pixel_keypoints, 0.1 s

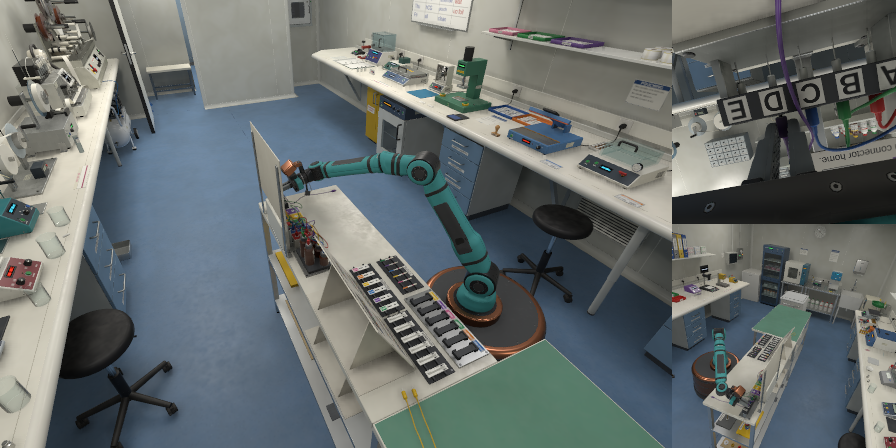R -289 -169 1757, -88 44 -17, 41 53 -74, 10. Camera 981, -1 -81 -59

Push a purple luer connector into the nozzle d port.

R463436504441451501442452508
